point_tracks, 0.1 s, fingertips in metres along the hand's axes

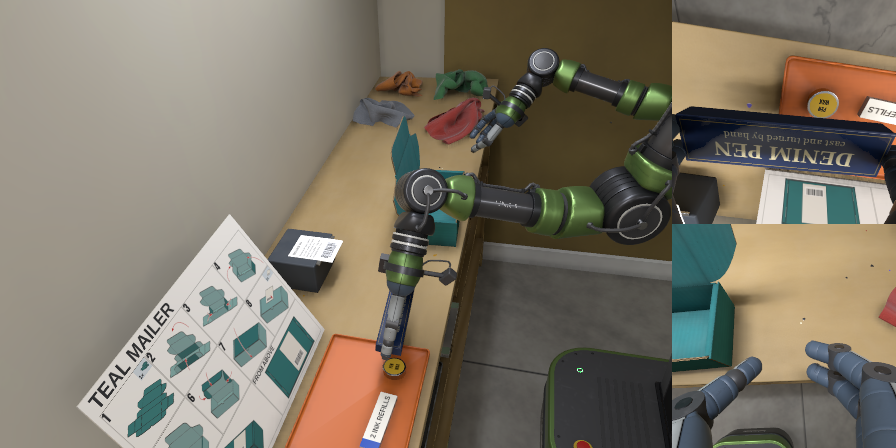R 367 -214 1469, -53 56 63, 26 -60 75, 39, tips 0 -29 145, 12 27 146, -12 28 147. L 105 163 1004, -6 77 63, -25 60 -76, 126, tips 0 91 135, 12 -89 137, -12 -89 137. Base. Camera 1674, -10 -81 -58
0: (509.8, 109.1, 1.393)
1: (475.3, 146.5, 1.447)
2: (477.0, 135.3, 1.491)
3 thumb: (0.000, -0.029, 0.145)
4 index: (0.012, 0.027, 0.146)
5 middle: (-0.012, 0.028, 0.147)
10: (403.7, 265.5, 0.928)
11: (386.7, 345.9, 0.948)
12: (401.1, 286.3, 1.059)
13 thumb: (0.000, 0.091, 0.135)
14 index: (0.012, -0.089, 0.137)
15 middle: (-0.012, -0.089, 0.137)
base: (0.000, 0.000, 0.000)

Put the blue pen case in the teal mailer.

4 index: (0.012, 0.028, 0.146)
5 middle: (-0.012, 0.028, 0.146)
10: (431.0, 241.7, 0.948)
11: (411.5, 320.2, 0.970)
12: (422.8, 264.2, 1.080)
13 thumb: (0.000, 0.077, 0.142)
14 index: (0.012, -0.077, 0.143)
15 middle: (-0.012, -0.076, 0.143)
